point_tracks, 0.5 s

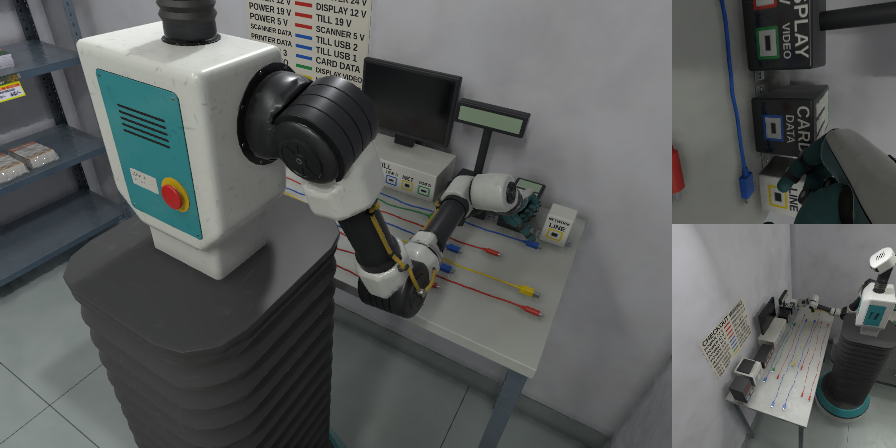R 451 14 1075, 66 67 34, 18 -57 80, 17, tips 15 24 125, 15 69 125, 6 43 74, -10 40 66, -21 39 59. Base. Camera 695, 3 -81 -59
0: (500.6, 193.5, 1.035)
1: (529.4, 233.9, 1.061)
2: (526.9, 224.6, 1.090)
3: (0.015, 0.024, 0.125)
4: (0.015, 0.069, 0.125)
5: (0.006, 0.043, 0.074)
6: (-0.010, 0.040, 0.066)
7: (-0.021, 0.039, 0.059)
base: (0.000, 0.000, 0.000)

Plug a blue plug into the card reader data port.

0: (502.3, 195.6, 1.043)
1: (530.8, 235.6, 1.069)
2: (528.3, 226.4, 1.098)
5: (0.006, 0.044, 0.074)
base: (0.001, 0.000, 0.000)
